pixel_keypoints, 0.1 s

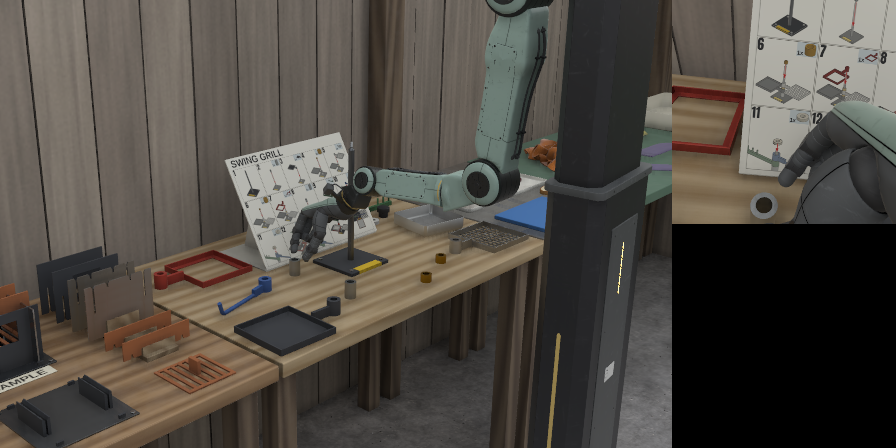R -87 66 2311, -41 91 6, -51 -29 81, 25, tips 20 25 149, 20 86 150, 8 53 90, -13 49 80. Base. Camera 887, 0 -94 -33

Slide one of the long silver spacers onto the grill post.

R482481501466549502459542499t500505500i501493500m500500500r500500500 B500500500
